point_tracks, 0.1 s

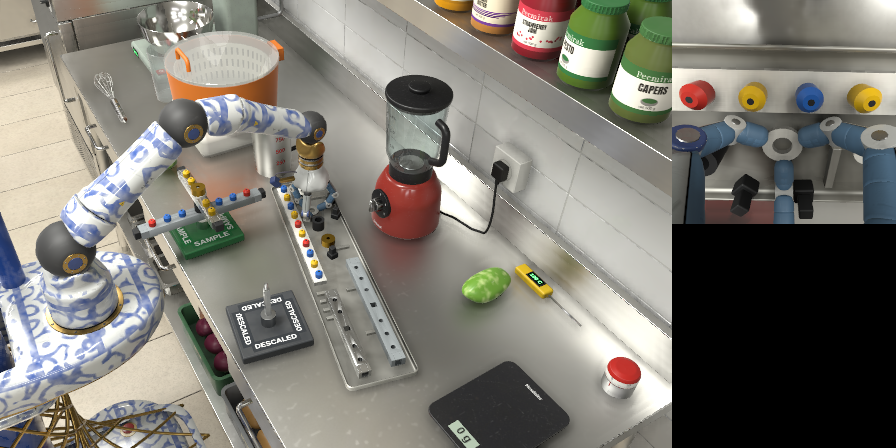R -62 -31 1724, -2 76 65, 20 -64 75, 30, tips 0 -24 132, 19 11 132, -19 11 132. Base. Camera 1107, 2 -76 -65
0: (310.1, 172.4, 1.645)
1: (308.3, 216.9, 1.705)
2: (312.7, 204.6, 1.742)
3: (0.000, -0.024, 0.132)
4: (0.019, 0.011, 0.132)
5: (-0.019, 0.011, 0.132)
base: (0.000, 0.000, 0.000)

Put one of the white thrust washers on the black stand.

0: (309.8, 170.4, 1.641)
1: (308.7, 213.2, 1.706)
2: (311.8, 204.7, 1.732)
3: (0.000, -0.021, 0.131)
4: (0.015, 0.009, 0.130)
5: (-0.015, 0.009, 0.130)
